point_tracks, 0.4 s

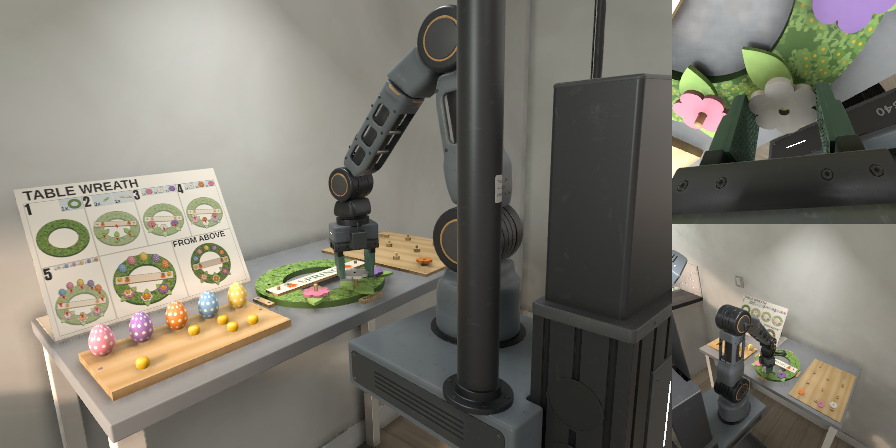R 41 98 971, 5 98 21, 97 -10 21, 52. Base. Camera 347, -6 -98 -21
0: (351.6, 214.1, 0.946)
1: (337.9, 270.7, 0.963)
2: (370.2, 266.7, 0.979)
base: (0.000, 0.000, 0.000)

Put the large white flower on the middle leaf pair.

0: (352.1, 224.7, 0.951)
1: (341.0, 280.6, 0.969)
2: (368.2, 277.1, 0.982)
